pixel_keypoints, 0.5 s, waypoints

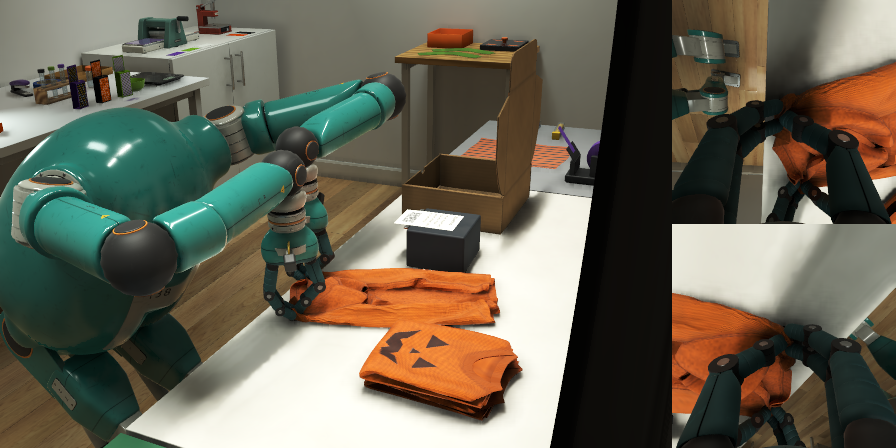R -66 139 1281, 7 92 38, -99 11 -8, 0, tips 0 -5 141, 12 8 144, -12 8 144. L -50 89 1397, 7 93 37, 91 9 -40, 0, tips 0 4 141, 12 -9 145, -12 -8 144. Base. Camera 1408, -3 -93 -38

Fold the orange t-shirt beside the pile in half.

R456510491468609493456611494t500520488i500482491m500481491 L468464495478559495468558494t500479487i500519491m500518491 B500500500
